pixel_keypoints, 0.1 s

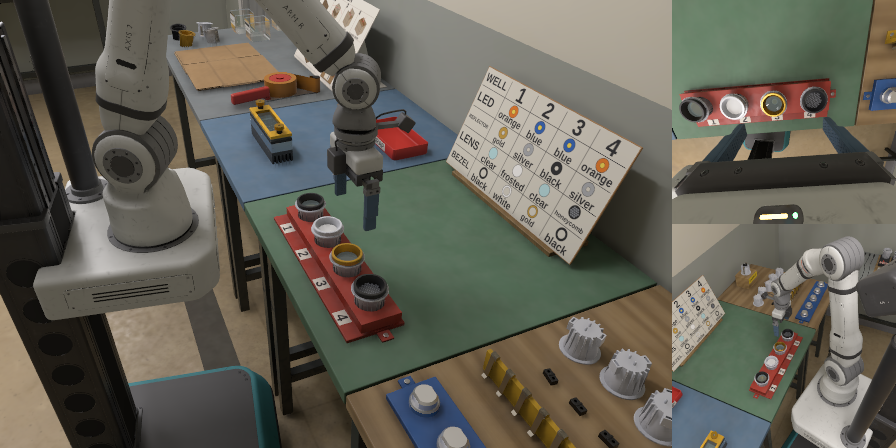R 32 -33 970, 0 82 58, 40 53 -75, 110. Base. Camera 727, 1 -82 -58

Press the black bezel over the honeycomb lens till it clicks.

done
